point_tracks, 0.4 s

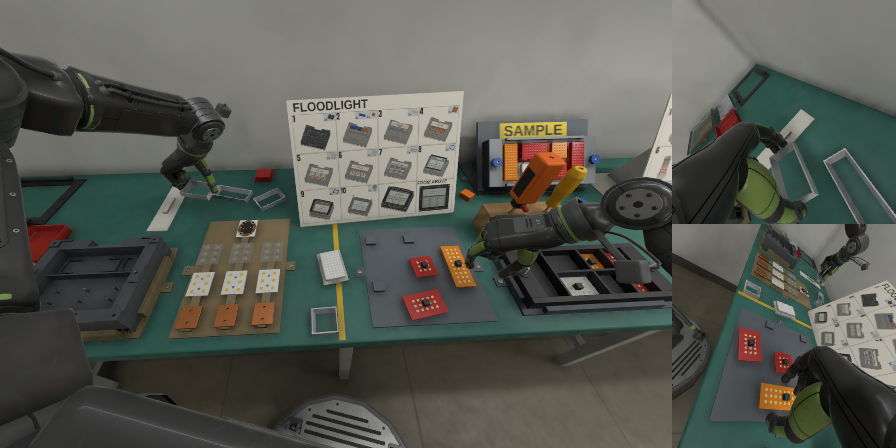R 292 85 496, 0 66 75, -94 -25 22, 27, tips 15 17 124, 15 75 125, 6 44 74, -10 40 66, -21 39 60. L -359 -97 668, 0 67 74, 98 16 -14, 74, tips 15 -3 124, 23 -92 126, 6 -92 125, -10 -43 56, -22 -42 51. Base. Head 12 48. Camera 506, 0 -67 -75
0: (519.5, 226.6, 0.406)
1: (499.4, 270.6, 0.491)
2: (473.2, 263.5, 0.501)
3: (0.015, 0.017, 0.124)
4: (0.015, 0.075, 0.125)
5: (0.006, 0.044, 0.074)
6: (-0.010, 0.040, 0.066)
7: (-0.021, 0.039, 0.060)
10: (175.5, 144.0, 0.578)
11: (213.3, 188.0, 0.661)
12: (180.5, 183.0, 0.674)
13: (0.015, -0.003, 0.124)
14: (0.023, -0.092, 0.126)
15: (0.006, -0.092, 0.125)
16: (-0.010, -0.043, 0.056)
17: (-0.022, -0.042, 0.051)
base: (0.000, 0.000, 0.000)
head: (0.210, 0.839)

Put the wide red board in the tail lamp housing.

0: (478.9, 233.4, 0.397)
1: (465.0, 273.9, 0.486)
2: (439.7, 272.9, 0.488)
4: (0.015, 0.076, 0.125)
6: (-0.010, 0.041, 0.066)
7: (-0.022, 0.040, 0.059)
10: (175.5, 144.0, 0.578)
11: (210.7, 187.6, 0.662)
12: (183.0, 183.4, 0.673)
13: (0.014, -0.013, 0.125)
14: (0.023, -0.090, 0.126)
15: (0.006, -0.084, 0.125)
16: (-0.010, -0.042, 0.056)
17: (-0.021, -0.041, 0.052)
